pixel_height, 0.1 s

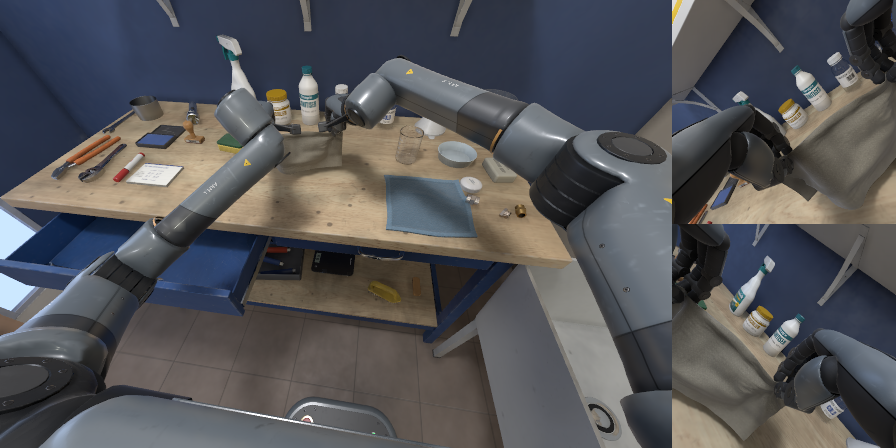R -4 340 630, -9 92 38, -31 -39 87, 0, tips 17 43 122, 24 57 124, 6 56 123, -13 53 121. L -173 338 590, -9 92 38, 11 39 -91, 0, tips 18 -44 121, 25 -59 124, 6 -58 124, -13 -56 121. Camera 627, 0 76 65, 100 0 0

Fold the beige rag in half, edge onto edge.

R333123296507495502500t501507498i499493498m500500500r500501500 L268131299507493502500t501495499i500505499m500501500r500501500
